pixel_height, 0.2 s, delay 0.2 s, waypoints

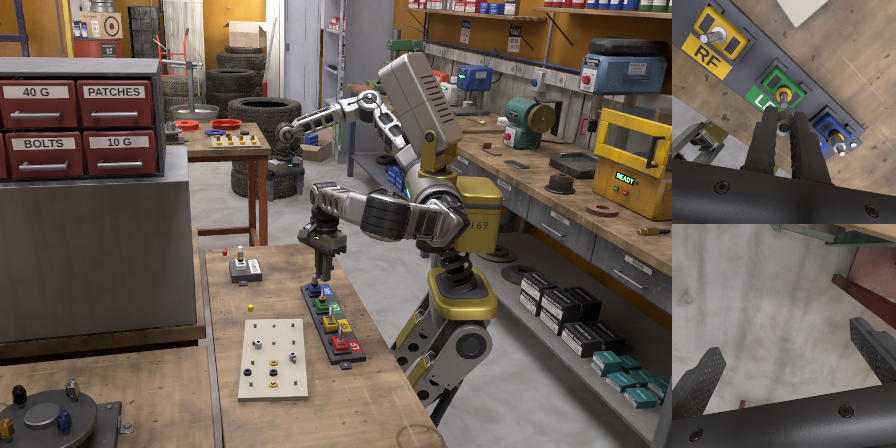R -147 626 1860, 0 100 0, -76 0 -65, 110. L -8 647 1309, 0 100 1, -69 0 72, 13. Base. Camera 757, 1 36 93, 100 -4 0

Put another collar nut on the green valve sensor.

R284193132500499500500 L322274110500451500487 B500500500
